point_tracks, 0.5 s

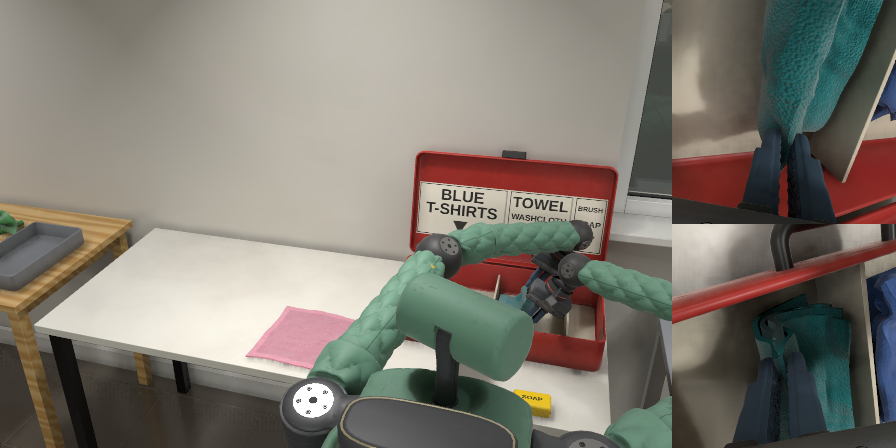R 521 268 1817, -45 72 53, -83 -55 3, 7. L 585 181 1988, -45 72 53, -84 -55 3, 7. Base. Camera 1146, -3 -90 -44
0: (553.6, 291.9, 1.754)
1: (530.2, 323.8, 1.817)
2: (521.7, 318.3, 1.818)
10: (556.1, 255.9, 1.924)
11: (527.1, 281.2, 1.988)
12: (534.8, 286.2, 1.988)
base: (0.000, 0.000, 0.000)

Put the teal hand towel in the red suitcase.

0: (563.0, 296.0, 1.751)
1: (538.8, 327.5, 1.814)
2: (531.0, 322.4, 1.815)
10: (564.7, 260.0, 1.921)
11: (535.7, 285.4, 1.985)
12: (542.6, 289.9, 1.984)
